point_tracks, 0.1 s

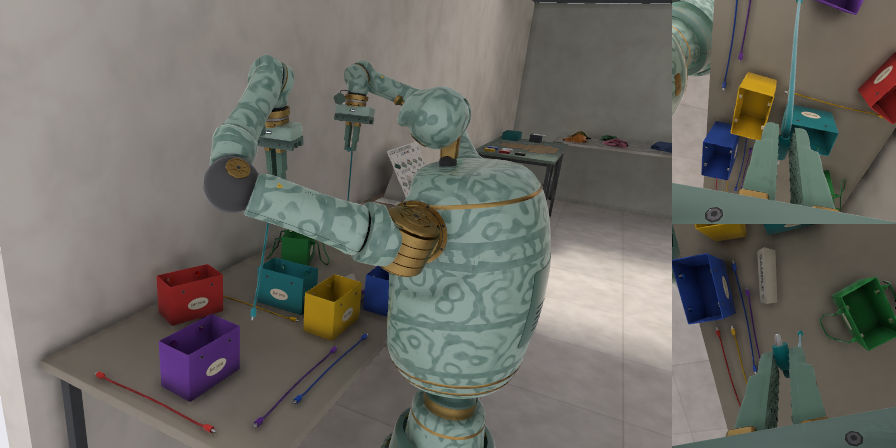R 44 -234 1534, -12 98 18, -90 -18 38, 11. L -126 -100 1095, 2 90 44, -89 -19 42, 11. Base. Camera 688, 6 -95 -31
0: (354.6, 105.3, 1.513)
1: (354.2, 146.3, 1.528)
2: (344.9, 145.0, 1.540)
10: (272.9, 121.8, 1.042)
11: (270.8, 175.5, 1.101)
12: (282.7, 177.7, 1.088)
base: (0.000, 0.000, 0.000)

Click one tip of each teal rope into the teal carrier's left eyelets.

0: (353.6, 105.3, 1.513)
1: (351.4, 146.1, 1.531)
2: (345.4, 145.2, 1.538)
10: (276.3, 122.6, 1.044)
11: (275.7, 176.5, 1.101)
12: (283.8, 177.8, 1.093)
